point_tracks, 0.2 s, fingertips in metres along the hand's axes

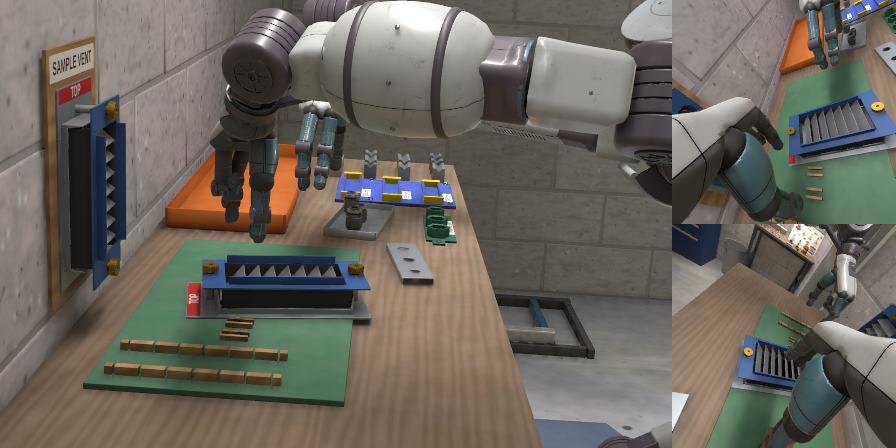R -17 -86 1566, -4 97 26, -22 24 -94, 119, tips 21 -13 152, 30 129 154, 6 130 154. L -119 -7 1287, -4 96 27, 44 26 -86, 46, tips 22 -12 152, 21 -103 153, 9 -54 93. Base. Camera 512, 5 -96 -26
0: (327.0, 91.9, 1.535)
1: (334.0, 160.2, 1.631)
2: (313.5, 177.1, 1.500)
3 thumb: (0.021, -0.013, 0.152)
4 index: (0.030, 0.129, 0.154)
5 middle: (0.006, 0.130, 0.154)
10: (244.5, 125.4, 1.255)
11: (252.6, 224.0, 1.259)
12: (234.0, 211.1, 1.315)
13 thumb: (0.022, -0.012, 0.152)
14 index: (0.021, -0.103, 0.153)
15 middle: (0.009, -0.054, 0.093)
base: (0.000, 0.000, 0.000)

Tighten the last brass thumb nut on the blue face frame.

0: (326.8, 92.1, 1.535)
1: (333.8, 160.3, 1.631)
2: (313.4, 177.4, 1.500)
3 thumb: (0.021, -0.014, 0.152)
5 middle: (0.006, 0.131, 0.154)
10: (244.5, 125.4, 1.255)
11: (252.7, 224.0, 1.259)
12: (234.0, 211.1, 1.315)
15 middle: (0.009, -0.054, 0.092)
